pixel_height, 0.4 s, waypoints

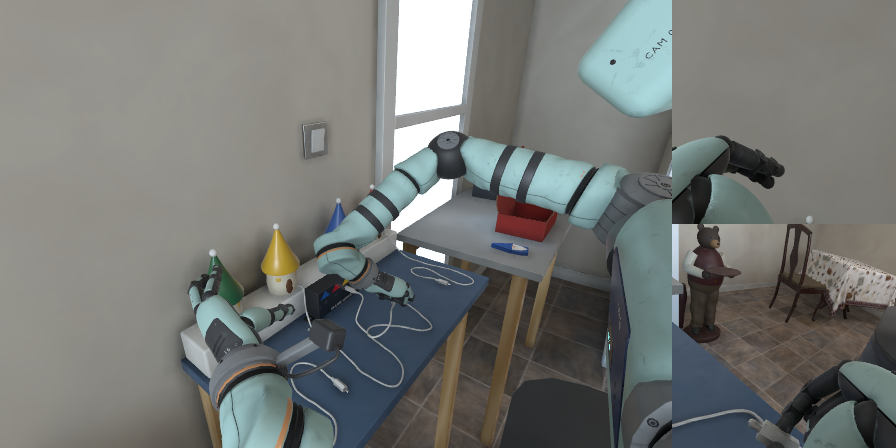R 118 448 623, 19 88 44, 92 0 -40, 2, tips 15 27 90, 16 46 92, 5 38 53. L -109 233 350, 13 22 97, 89 40 -21, 81, tips 13 10 103, 18 -89 104, 3 -89 105. Base. Camera 533, -1 39 92, 100 3 0

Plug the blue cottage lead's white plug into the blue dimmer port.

R364311059500422500498t501506497i501494497m500500500 L250291300500500500500 B500500500
